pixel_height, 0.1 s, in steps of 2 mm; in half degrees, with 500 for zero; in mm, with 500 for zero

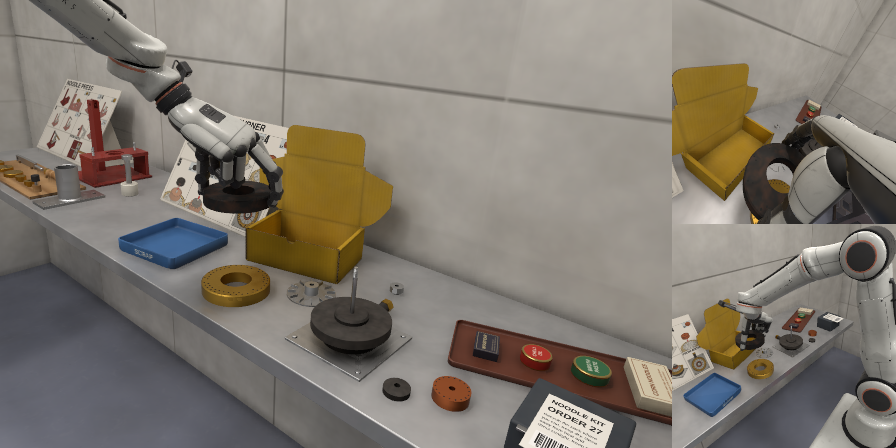R -172 287 897, 9 97 25, 97 -3 -24, 127, tips 21 -7 177, 34 141 178, 9 142 178, -14 61 79, -31 60 72. Camera 1285, 3 36 93, 100 -7 0

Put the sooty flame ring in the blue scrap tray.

R219182500502489501485t502547502i498474503m500476500r500500500l501500500
